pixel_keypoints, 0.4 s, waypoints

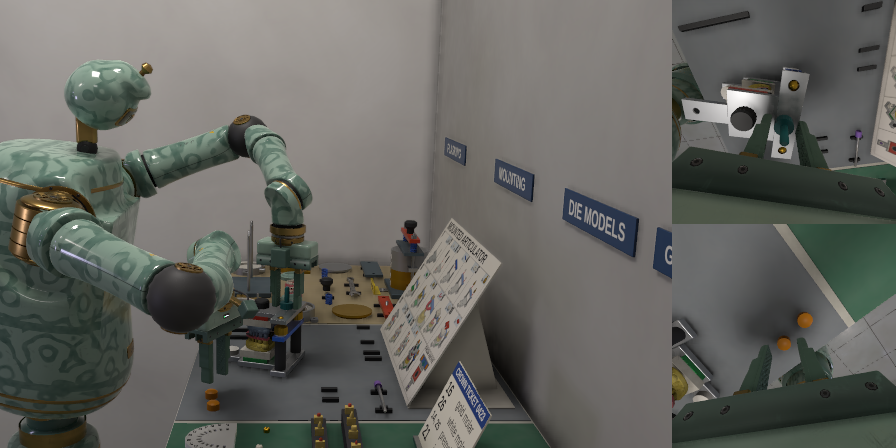R -214 261 1383, -2 98 19, -44 16 -88, 36. L -96 151 1530, -3 98 19, 94 9 -32, 34. Base. Camera 1426, 3 -98 -19

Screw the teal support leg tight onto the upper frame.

R379621500 L451523500463611512437614488 B500500500
